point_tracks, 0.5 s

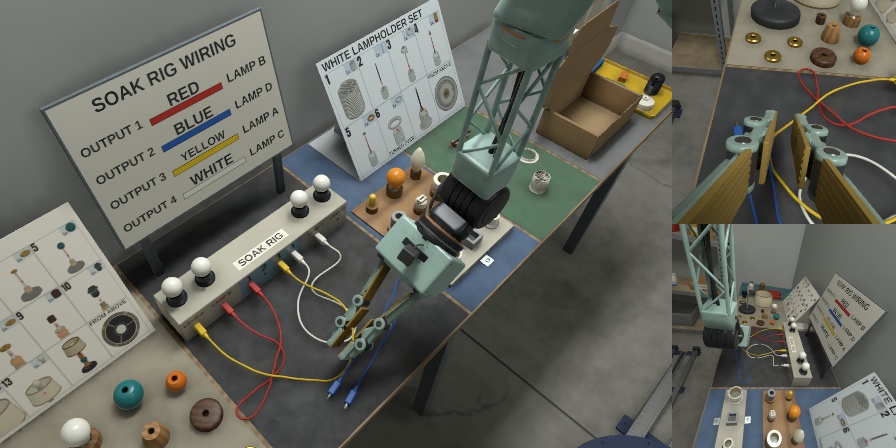R 18 209 932, -62 76 19, -61 -62 49, 19. Base. Camera 944, 0 -63 -78
0: (388.5, 291.3, 0.910)
1: (352.1, 349.5, 0.923)
2: (338.4, 333.5, 0.941)
base: (0.000, 0.000, 0.000)

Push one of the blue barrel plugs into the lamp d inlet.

0: (376.3, 300.1, 0.928)
1: (354.0, 365.0, 0.931)
2: (336.2, 353.0, 0.945)
base: (0.000, 0.000, -0.001)
